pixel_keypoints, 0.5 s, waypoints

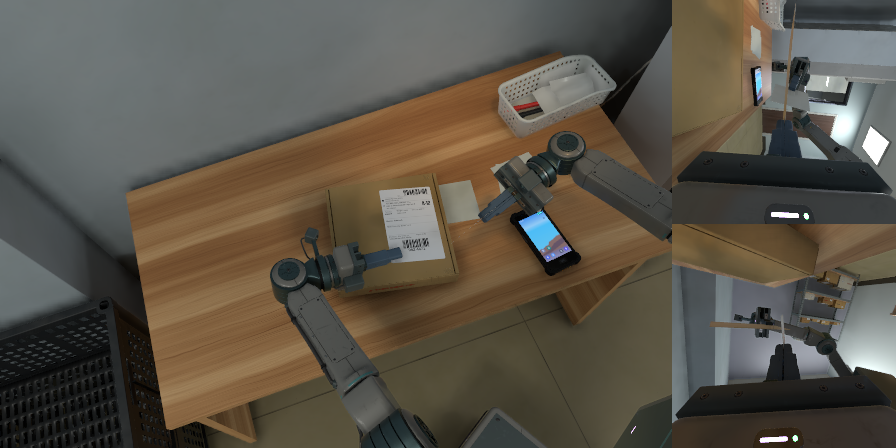R 298 -18 1087, -79 60 -12, 61 77 -16, 0. L 114 60 1063, 96 -23 16, 4 -46 -89, 0. Camera 1904, -9 -45 -89

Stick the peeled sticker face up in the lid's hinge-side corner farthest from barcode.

R694432500644477500653493500 L498560530554541546552547545
